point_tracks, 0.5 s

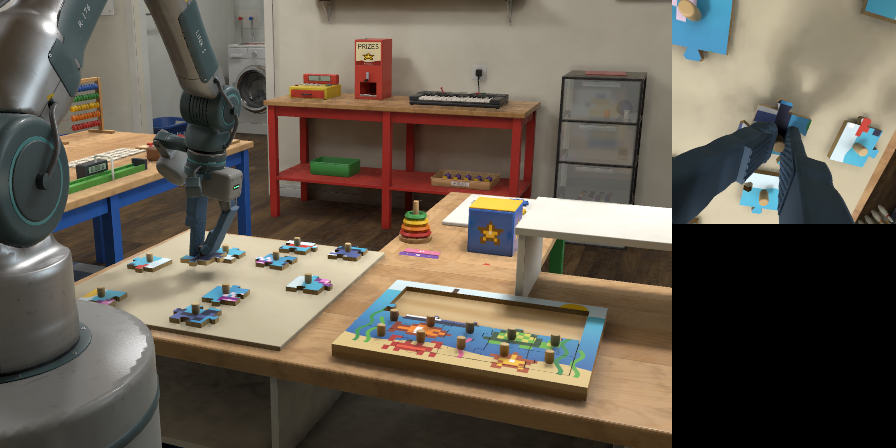R -233 42 1361, -13 94 33, -91 -24 34, 9. Base. Camera 461, 0 -96 -27
0: (203.9, 180.3, 1.322)
1: (205.9, 249.5, 1.356)
2: (191.5, 245.2, 1.366)
base: (0.000, 0.000, 0.000)

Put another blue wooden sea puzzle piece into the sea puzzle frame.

0: (262.5, 178.6, 1.266)
1: (260.2, 250.2, 1.301)
2: (249.5, 247.1, 1.308)
